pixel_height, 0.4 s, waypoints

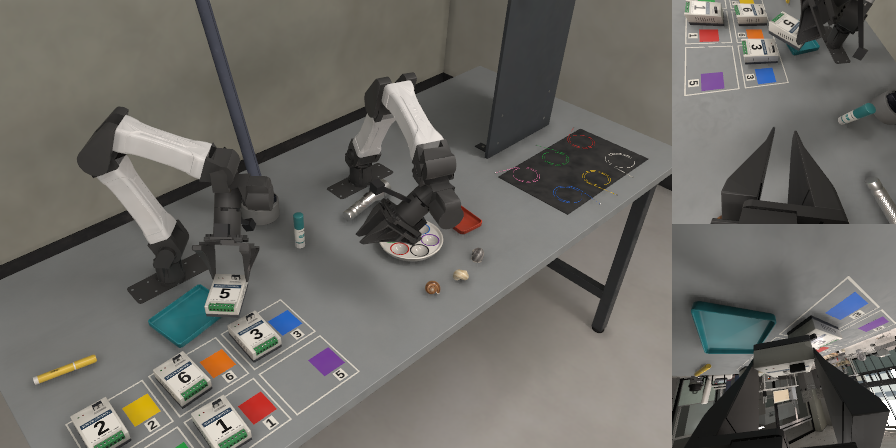R -243 974 1036, -4 77 -64, 100 -2 -9, 70. L 44 911 1091, -69 70 -19, -29 -3 96, 24. Camera 1060, -1 63 78, 100 2 0

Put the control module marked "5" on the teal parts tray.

R212283071498540500490 L362235149500500500501
